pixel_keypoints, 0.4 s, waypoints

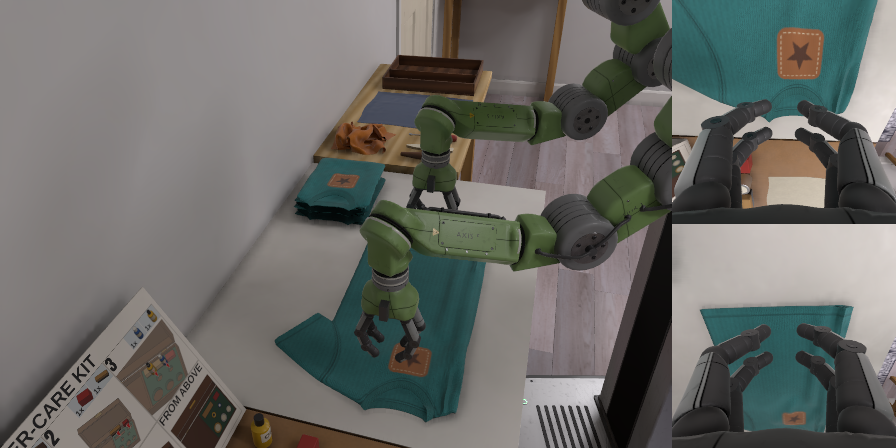R 221 -11 1410, 5 82 57, 95 14 -28, 28, tips 18 -22 147, 18 22 147, -18 22 147, -18 -22 147. L 95 215 1094, 4 82 57, 95 14 -27, 28, tips 19 22 147, 18 -22 147, -18 -22 146, -18 22 146. Base. Camera 916, -5 -82 -57

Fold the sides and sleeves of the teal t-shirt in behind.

R566456538555517536577522535t500497500i500502500m500503500r500497500 L515638547531713544504704545t500502500i500497500m500497500r500503500
